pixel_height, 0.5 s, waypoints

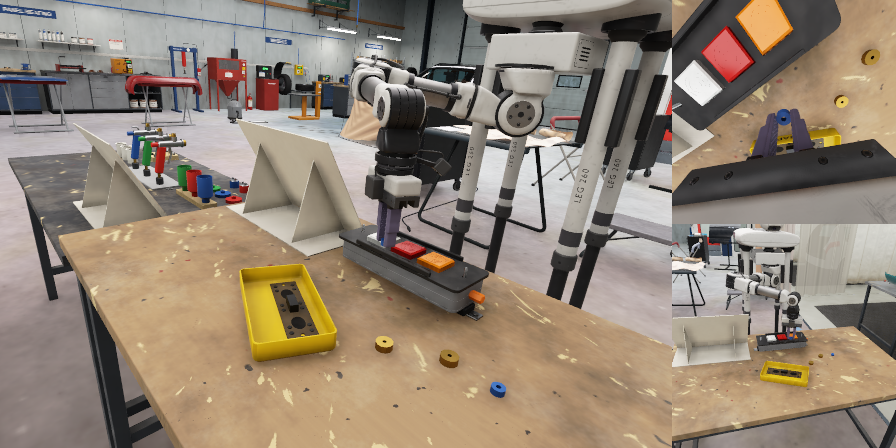R 107 273 663, -1 100 -1, 34 -1 -94, 19. Base. Camera 407, 2 36 93, 100 -6 0

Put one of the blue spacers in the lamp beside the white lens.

R369213133501429501494 B500500500
